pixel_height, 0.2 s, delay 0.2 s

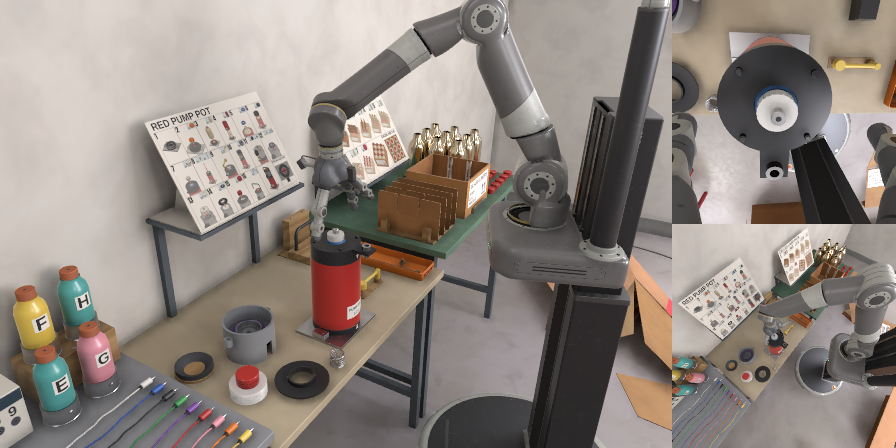R -5 597 1313, 5 100 8, 55 -10 83, 152, tips 0 -90 177, 30 124 157, 0 87 179, -30 125 157. Base. Camera 930, 0 42 91, 100 1 0

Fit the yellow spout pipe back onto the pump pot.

R336213341500496500483t500510499i500500500m500490499r500500500 B500500500
